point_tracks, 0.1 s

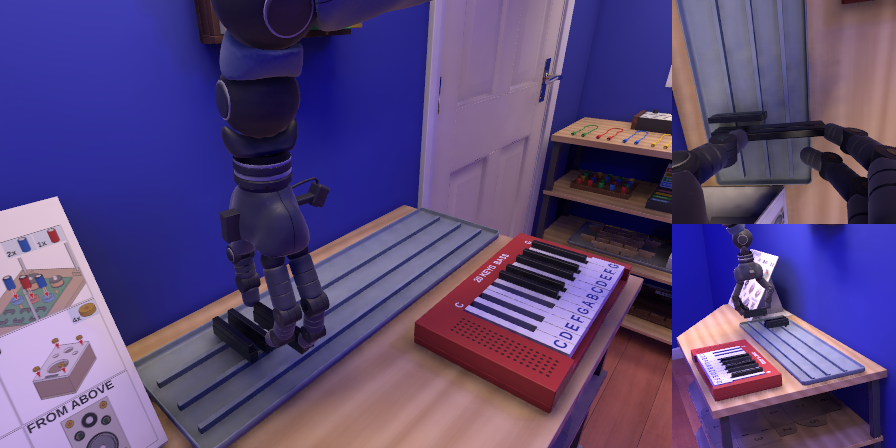R -79 111 540, -2 88 47, 62 38 -68, 73, tips 0 -53 177, 15 53 178, -15 30 176. Base. Camera 438, -3 -90 -43
0: (265.6, 227.9, 0.483)
1: (252.2, 294.5, 0.571)
2: (291.4, 333.8, 0.508)
3: (0.000, -0.053, 0.177)
4: (0.015, 0.053, 0.178)
5: (-0.015, 0.030, 0.176)
base: (0.000, 0.000, 0.000)

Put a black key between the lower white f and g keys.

0: (311.6, 219.7, 0.500)
1: (294.8, 289.0, 0.582)
2: (331.6, 319.8, 0.529)
3: (0.000, -0.043, 0.176)
4: (0.015, 0.035, 0.176)
5: (-0.015, 0.033, 0.177)
